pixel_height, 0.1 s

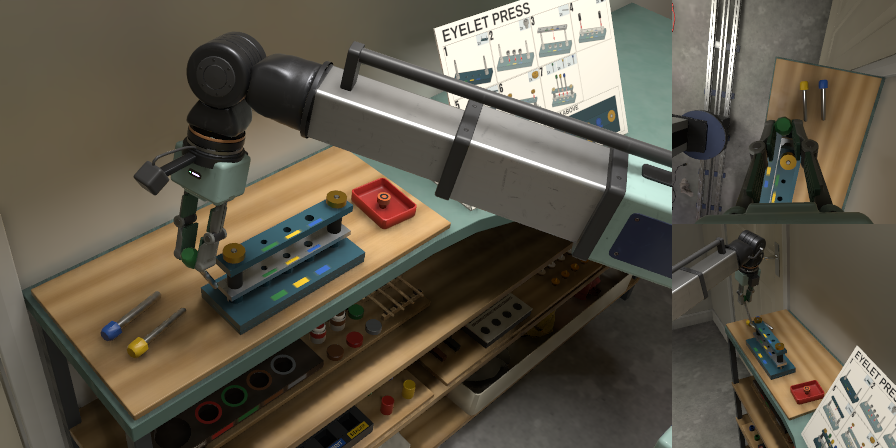R -122 662 691, -16 96 -23, -82 0 58, 20. Camera 842, 5 66 75, 100 -7 0

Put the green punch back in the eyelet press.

R208227201480502515490
